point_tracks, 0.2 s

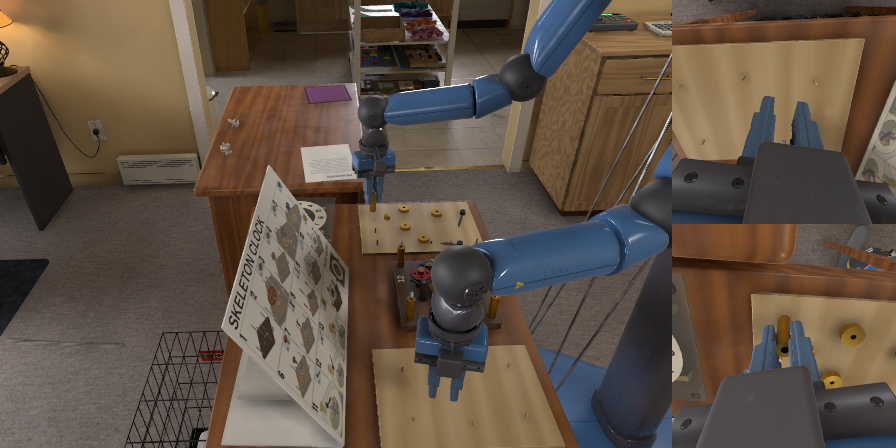R 92 -68 1301, 3 81 58, 96 -18 21, 14. L 162 246 787, 2 81 58, -98 -10 18, 20. Base. Camera 752, -2 -81 -58
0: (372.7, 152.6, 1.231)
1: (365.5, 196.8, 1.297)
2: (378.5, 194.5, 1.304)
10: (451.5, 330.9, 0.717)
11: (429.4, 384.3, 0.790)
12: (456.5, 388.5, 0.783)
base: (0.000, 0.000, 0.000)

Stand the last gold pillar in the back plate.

0: (373.3, 146.2, 1.219)
1: (368.7, 190.7, 1.287)
2: (376.4, 189.3, 1.291)
10: (451.5, 331.1, 0.717)
11: (429.4, 384.4, 0.790)
12: (456.5, 388.6, 0.783)
